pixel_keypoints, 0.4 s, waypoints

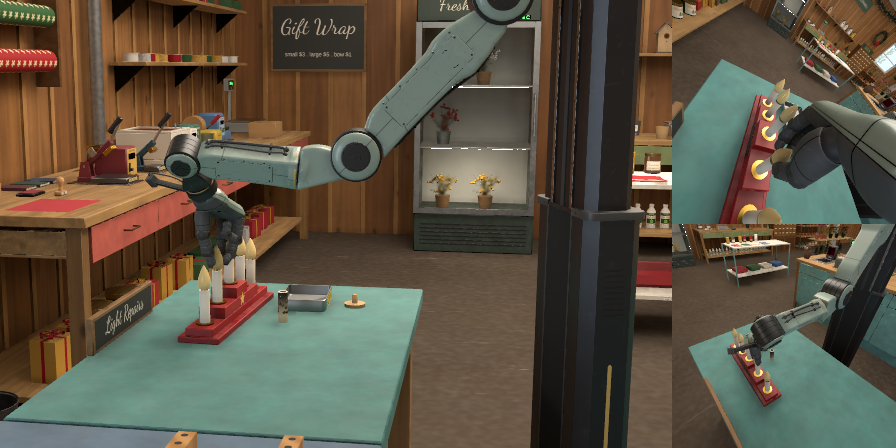R -256 72 2011, -1 99 17, 52 -14 84, 18, tips 19 37 148, 31 74 150, 8 74 150, -14 51 67. Camera 567, 0 -99 -17

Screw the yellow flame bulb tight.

R379465500375550501384546499t500500500i500500500m500500500r500500500
